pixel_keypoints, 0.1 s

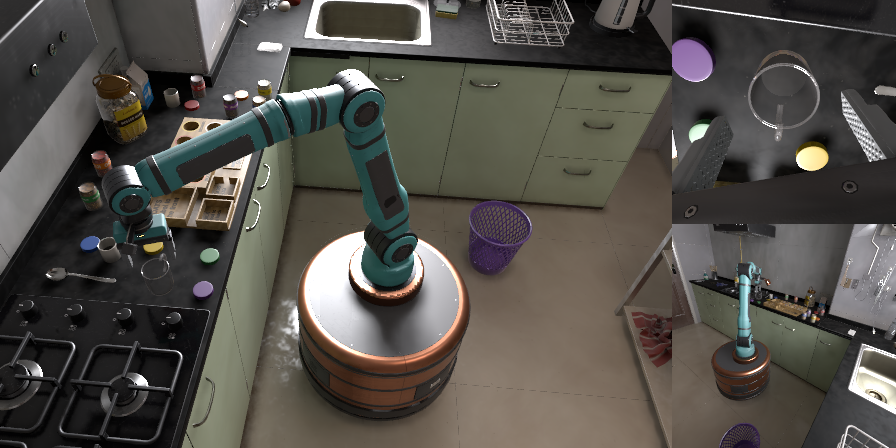R -443 82 1304, -2 68 74, -96 18 -19, 90. Base. Camera 1953, 2 -68 -73

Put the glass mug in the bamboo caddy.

R304504506 B500500500
